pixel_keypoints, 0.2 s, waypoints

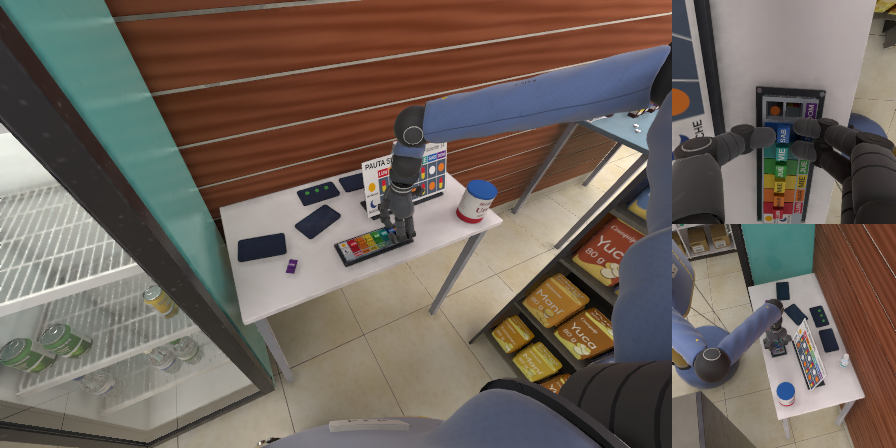R 179 25 872, 1 67 74, 40 67 -62, 19, tips 0 -21 158, 15 20 160, -15 20 160. Base. Camera 686, -1 -67 -74

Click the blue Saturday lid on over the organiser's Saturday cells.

R559472509551508504555517511t500500500i500500500m500500500 B500500499
